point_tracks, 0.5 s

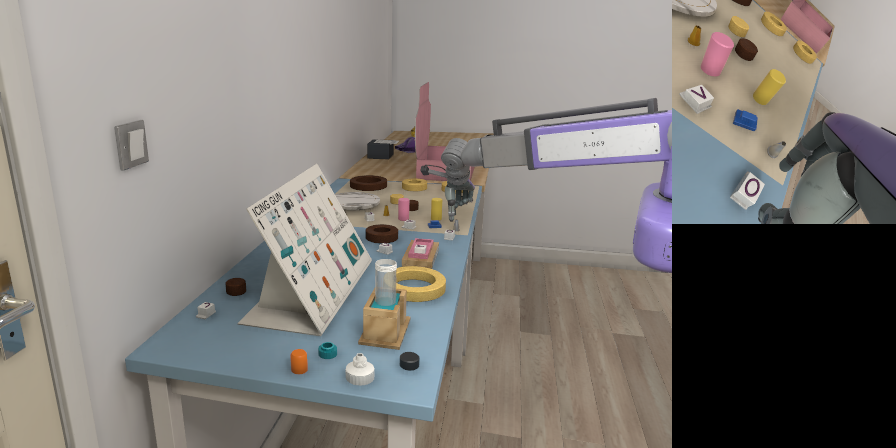R 343 -30 1698, 1 95 32, 32 -30 90, 19, tips 15 21 122, 15 74 123, 6 36 87, -9 31 78, -18 32 70. Base. Camera 597, -2 -95 -32
0: (454.0, 173.0, 1.660)
1: (451.0, 214.8, 1.680)
2: (452.7, 211.0, 1.715)
3: (0.015, 0.021, 0.122)
4: (0.015, 0.074, 0.123)
5: (0.006, 0.036, 0.087)
6: (-0.009, 0.031, 0.078)
7: (-0.018, 0.032, 0.070)
base: (0.000, 0.000, 0.000)

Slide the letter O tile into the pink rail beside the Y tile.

0: (454.1, 173.3, 1.663)
1: (451.0, 214.9, 1.684)
2: (453.5, 211.2, 1.718)
7: (-0.018, 0.032, 0.071)
